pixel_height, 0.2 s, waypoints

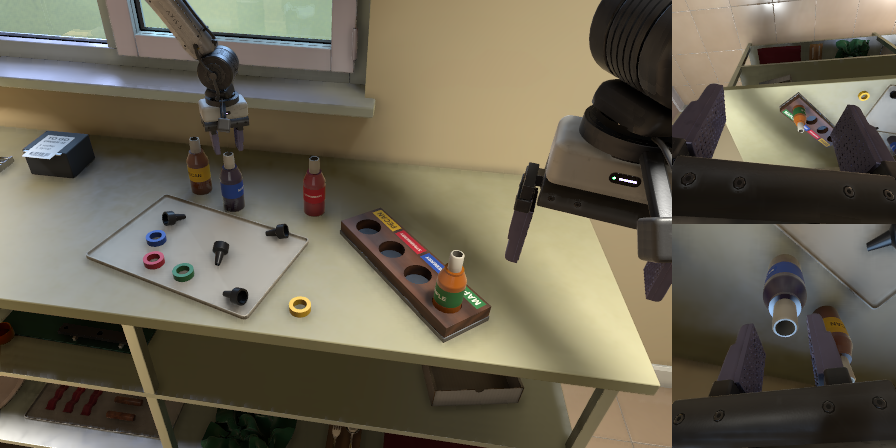R -229 548 1013, 0 100 -1, -93 0 -37, 40. L 205 261 310, 0 100 0, -92 0 40, 94. Base. Camera 718, 1 60 80, 100 -2 0

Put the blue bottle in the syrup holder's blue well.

R226143169500499500500 L584254457 B500500500
